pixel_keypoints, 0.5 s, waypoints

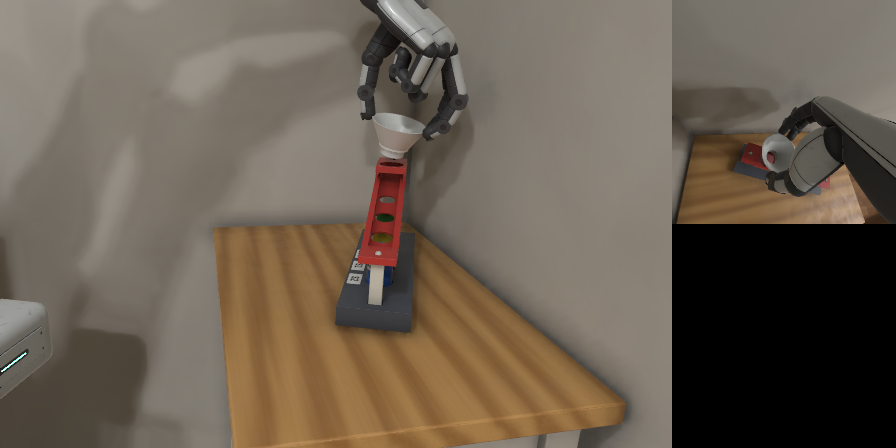R 96 -160 826, -18 87 46, 93 31 -22, 77, tips 21 18 176, 34 116 178, 9 116 178, -14 60 79, -31 60 72. Camera 313, 4 -96 -29

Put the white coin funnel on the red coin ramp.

R582220504537332503589353507t500509499i500496499m500496499r500500500l501500500
